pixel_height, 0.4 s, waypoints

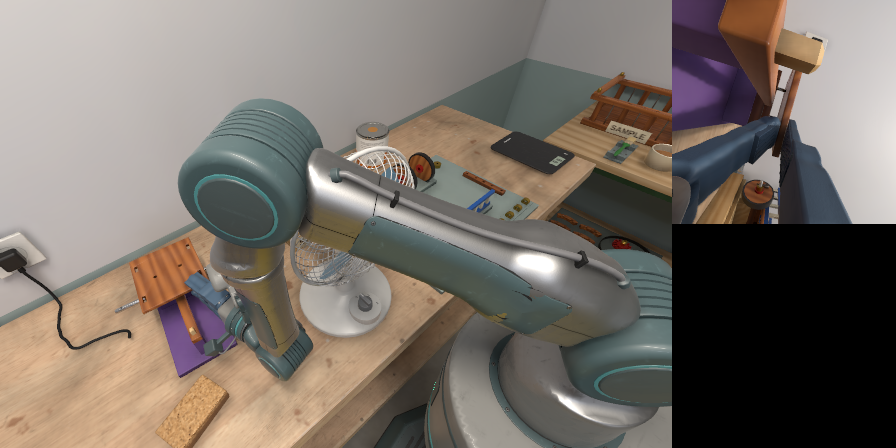R -312 552 402, -81 -1 59, 0 -100 -1, 7. Base. Camera 658, -3 70 71, 100 4 0

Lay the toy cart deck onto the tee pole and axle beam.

R197285092500500500493 B500500500
